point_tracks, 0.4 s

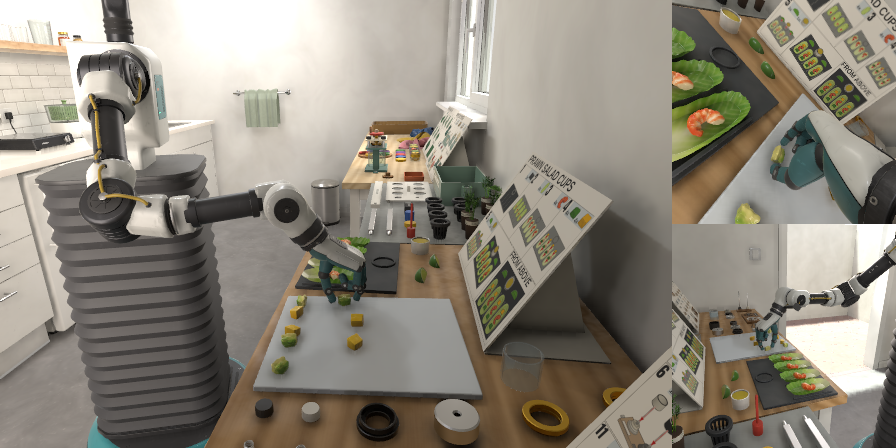R 17 141 849, 2 95 32, 99 -6 11, 19, tips 15 23 124, 15 71 126, 7 44 74, -10 40 66, -22 39 59. Base. Camera 434, -2 -95 -32
0: (342.6, 237.5, 0.810)
1: (333.8, 295.3, 0.847)
2: (353.6, 293.6, 0.851)
3: (0.015, 0.023, 0.124)
4: (0.015, 0.071, 0.126)
5: (0.007, 0.044, 0.074)
6: (-0.010, 0.040, 0.066)
7: (-0.022, 0.039, 0.059)
base: (0.000, 0.000, 0.000)

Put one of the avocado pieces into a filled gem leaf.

0: (342.5, 237.6, 0.810)
1: (335.6, 295.2, 0.847)
2: (351.6, 293.9, 0.851)
3: (0.015, 0.028, 0.124)
4: (0.015, 0.066, 0.126)
5: (0.007, 0.043, 0.073)
6: (-0.010, 0.040, 0.065)
